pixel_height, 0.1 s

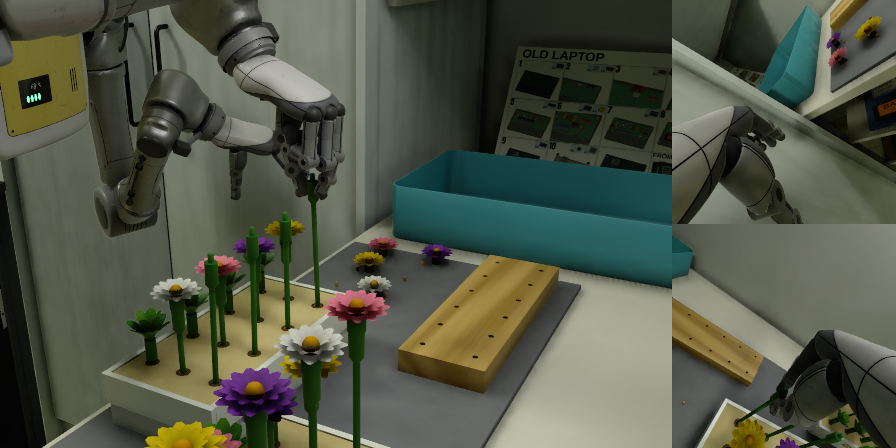R -30 244 805, 4 100 -5, 83 -6 -55, 1, tips 16 38 134, 17 62 135, 7 47 72, -11 45 64. L -123 388 1269, 18 92 34, -98 21 -4, 104, tips 9 10 133, 25 -112 135, 6 -113 135, -11 -113 131. Base. Camera 459, 0 34 94, 100 1 0

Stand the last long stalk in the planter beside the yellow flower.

R312188212500500501499t498506498i501495498m500500500r500499501 L268187071 B500500500
